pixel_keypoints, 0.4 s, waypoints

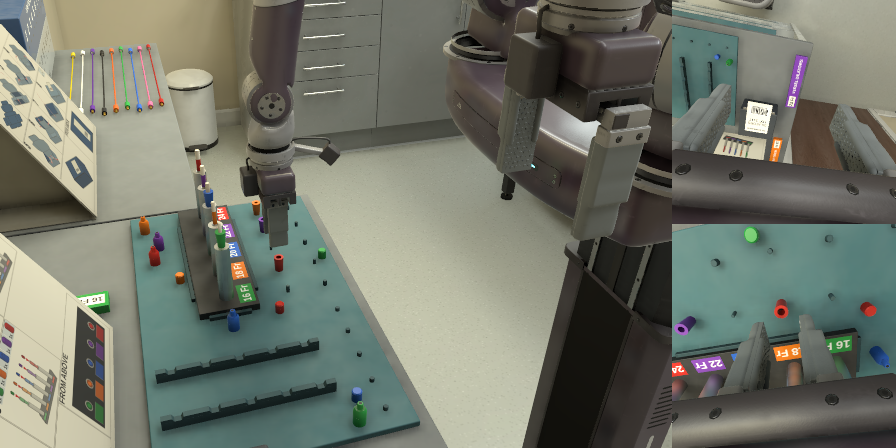R -94 12 1019, 0 84 54, 30 51 -80, 30. L 163 -29 491, -1 85 53, 30 51 -81, 94. Base. Camera 644, 1 -84 -54

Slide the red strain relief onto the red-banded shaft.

R439454532439538529446564531 L747204500 B500500500
